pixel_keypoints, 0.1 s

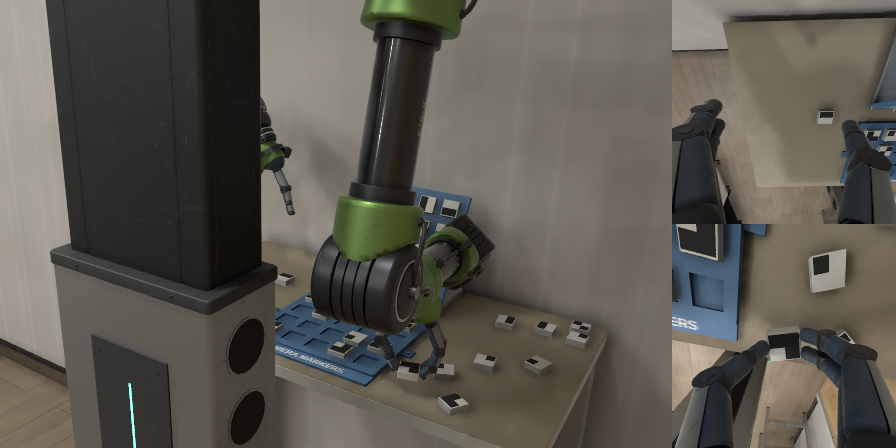R 124 237 1122, -3 95 32, 97 10 -22, 32, tips 0 -24 145, 12 25 146, -12 25 146. L -166 -51 1619, -3 95 31, 78 22 -59, 126, tips 0 75 145, 12 -74 147, -12 -74 147. Base. Camera 632, 3 -95 -32

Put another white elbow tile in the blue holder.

R551588536539679535558686534t500507499i500493498m500493498 L431395500 B500500500
